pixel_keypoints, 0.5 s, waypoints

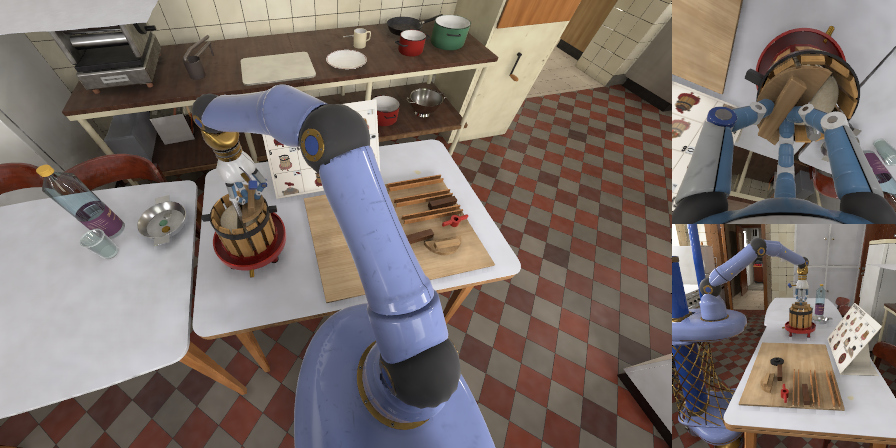R -239 -75 777, 4 58 81, -99 15 -6, 11, tips 0 -21 147, 7 7 144, -6 7 144. Base. Head -13 54. Camera 833, 0 -58 -81

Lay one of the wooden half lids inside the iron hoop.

R394413509413460507405462508t500514494i492491494m508491494
